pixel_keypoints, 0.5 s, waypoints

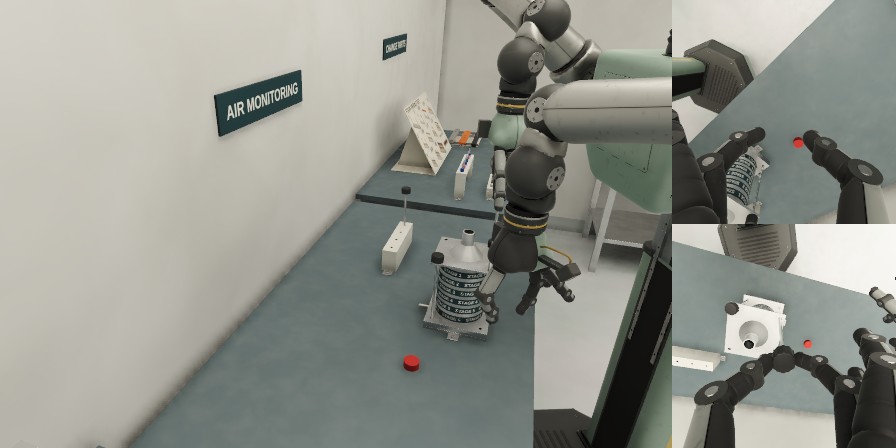R 316 -66 897, -1 92 39, -6 39 -92, 19, tips 0 -19 144, 23 78 145, 0 17 146, -23 78 145. L 273 136 743, 1 90 44, -92 18 -35, 40, tips 0 30 145, 23 -102 129, 0 -28 147, -23 -102 129. Base. Camera 681, -1 -90 -43

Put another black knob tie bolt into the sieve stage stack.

R666432550654514539657521555t500517493i500500500m500472487r500500500 L682527500656633501683620499t500500499i500500500m500500500r500500500 B500500500
